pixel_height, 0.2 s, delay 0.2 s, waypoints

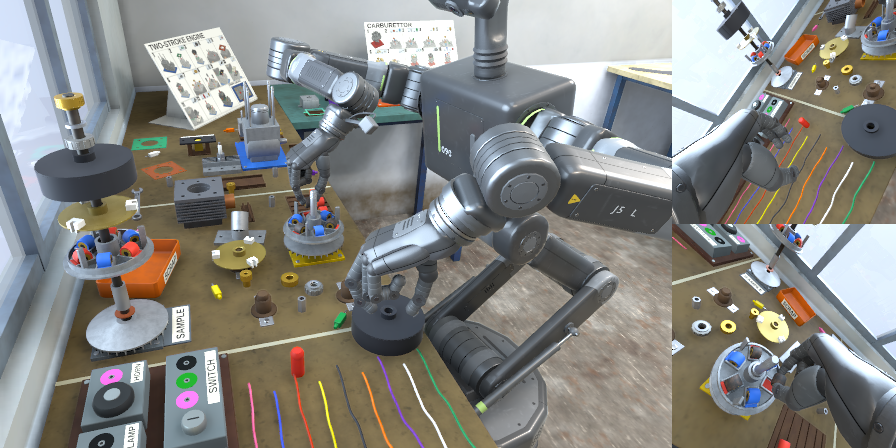R -50 445 885, 0 100 0, -92 0 -38, 5, tips 15 32 124, 16 60 125, 6 44 66, -10 40 58, -21 40 53. L 74 379 469, 0 100 0, 97 0 -24, 34, tips 15 -22 125, 24 -71 126, 6 -71 125, -10 -41 66, -21 -39 60. Base. Camera 555, 1 50 87, 100 -1 0

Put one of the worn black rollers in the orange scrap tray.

R306176156500500500495t501510497i501490497m500500497r500501498l500501499 L392302175500500500499t500500500i500501500m500500500r500500499l500500500 B500500500
